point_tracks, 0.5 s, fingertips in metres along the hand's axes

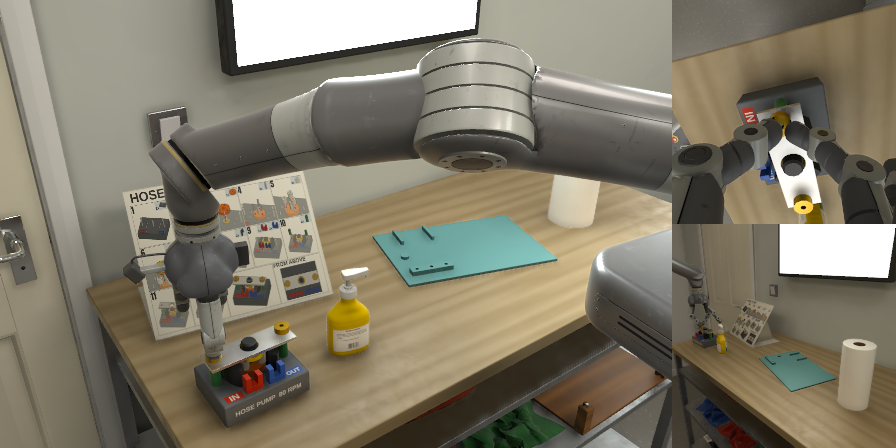R -184 170 943, 1 89 46, -31 -44 85, 1, tips 0 -14 176, 30 107 170, 0 11 178, -30 107 170. Base. Camera 1535, -1 -89 -46
0: (201.7, 269.0, 0.888)
1: (211.3, 343.0, 0.934)
2: (209.2, 334.5, 0.952)
3 thumb: (0.000, -0.014, 0.176)
4 index: (0.030, 0.107, 0.170)
5 middle: (0.000, 0.011, 0.178)
6 ring: (-0.030, 0.107, 0.170)
base: (0.000, 0.000, 0.000)

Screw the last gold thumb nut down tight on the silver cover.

0: (203.8, 270.3, 0.888)
1: (206.8, 343.2, 0.936)
2: (218.1, 337.1, 0.949)
3 thumb: (0.000, 0.000, 0.169)
4 index: (0.030, 0.094, 0.176)
5 middle: (0.000, -0.010, 0.168)
6 ring: (-0.030, 0.098, 0.175)
